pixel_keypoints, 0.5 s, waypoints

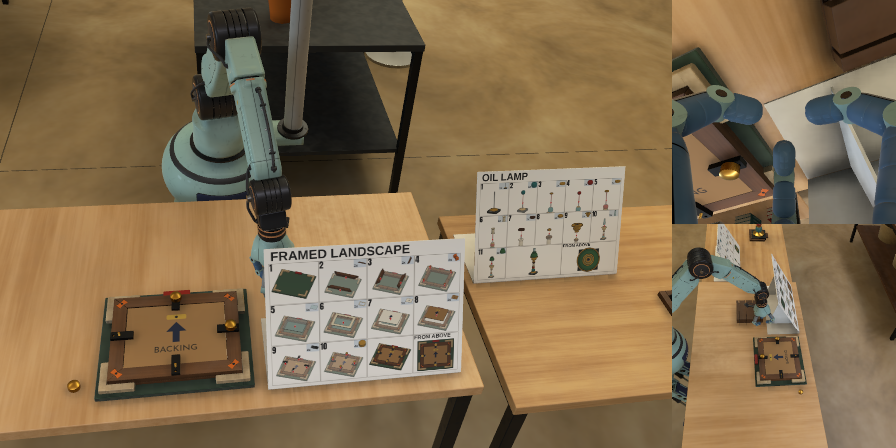R -138 138 1538, -2 79 62, 74 43 -52, 35, tips 0 -26 133, 22 13 133, -22 13 133. Base. Camera 1221, 8 -74 -67

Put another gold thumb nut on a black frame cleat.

R501517529487574521513578537i500500500m500500500 B499500500
